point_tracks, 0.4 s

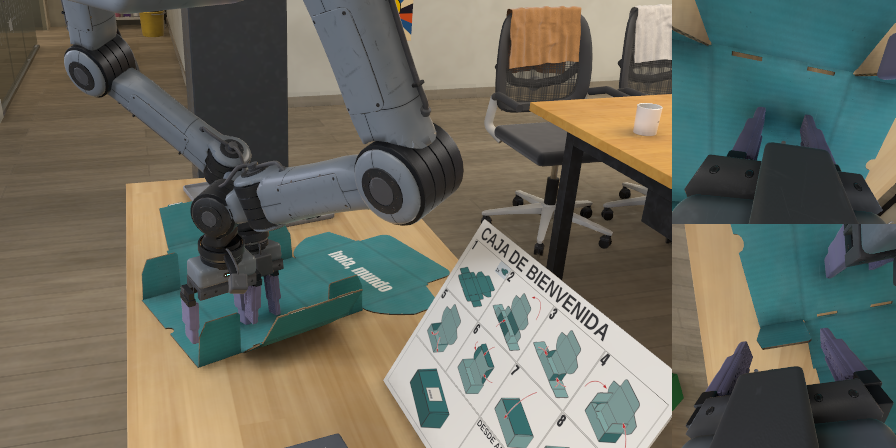R -181 158 1159, -6 87 49, 83 -23 52, 94. L -137 157 1303, 10 96 25, -83 22 -52, 50. Base. Camera 706, 2 -91 -42
0: (220.6, 258.2, 1.100)
1: (188.4, 332.9, 1.129)
2: (253.1, 311.7, 1.188)
10: (249.9, 246.6, 1.273)
11: (241.1, 316.0, 1.285)
12: (275.3, 305.1, 1.321)
base: (0.000, 0.000, 0.000)

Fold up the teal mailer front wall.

0: (227.9, 267.9, 1.117)
1: (195.8, 341.1, 1.146)
2: (259.5, 320.0, 1.204)
10: (250.5, 251.1, 1.278)
11: (241.6, 320.2, 1.290)
12: (275.9, 309.2, 1.326)
